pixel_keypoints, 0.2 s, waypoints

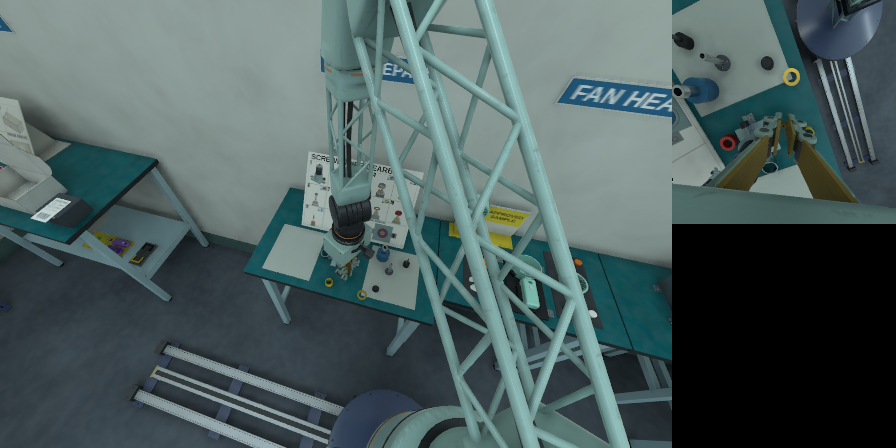R 33 166 903, 0 60 80, -72 55 -42, 10. Camera 864, 0 -61 -79

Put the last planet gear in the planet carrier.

R510531461510557462506563467
